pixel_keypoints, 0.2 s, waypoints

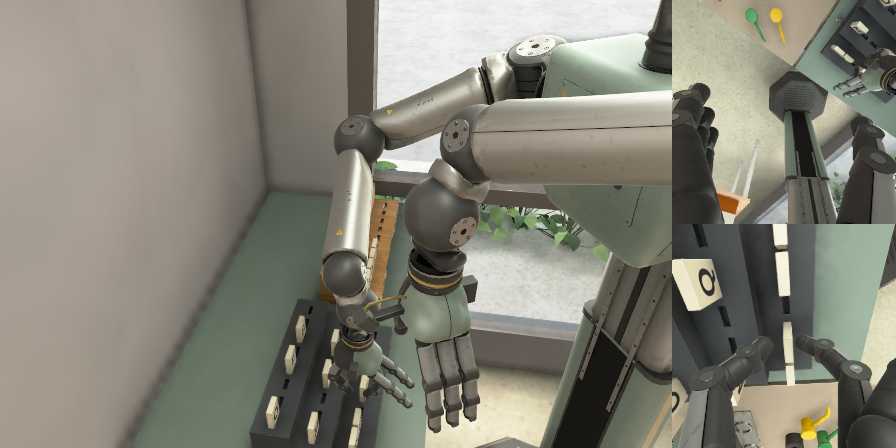R 44 334 1093, 2 80 59, 98 9 -17, 21, tips 0 -20 145, 23 102 129, 0 18 147, -23 102 129. L 113 180 685, 3 81 58, -31 -54 78, 126, tips 0 76 145, 23 -74 147, 0 -74 147, -23 -74 147. Base. Camera 1796, -2 -81 -58

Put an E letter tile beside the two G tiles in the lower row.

R520709482508766484532770483t500500500i500500500m500500500r500500500 L595606500564650500615780500 B500500500
